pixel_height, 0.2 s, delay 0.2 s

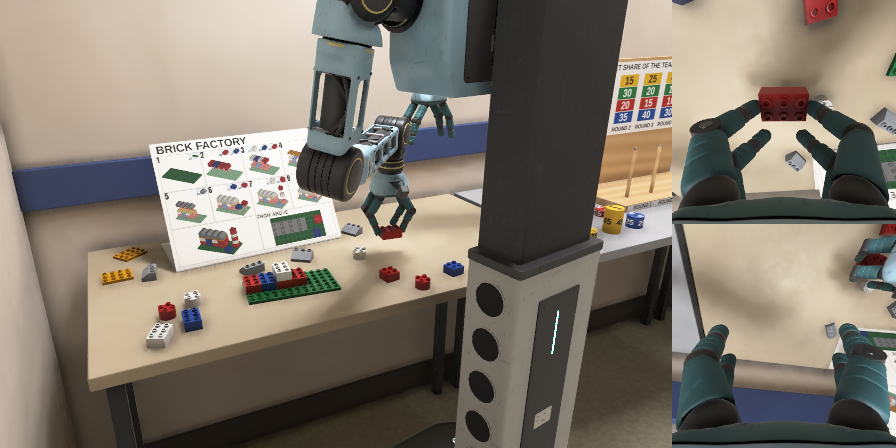R 222 254 1307, 0 100 0, -84 0 -55, 112, tips 19 -66 131, 19 66 131, -19 66 131, -19 -66 131. L 111 429 1143, -2 100 9, -96 0 -28, 44, tips 18 29 131, 19 -30 131, -19 -23 130, -19 22 130. Base. Camera 510, -1 35 94, 100 2 0

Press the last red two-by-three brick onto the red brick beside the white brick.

R426134256500500500500 L359224102500579501485t500496499i500508499m500500500r500501500 B500500500
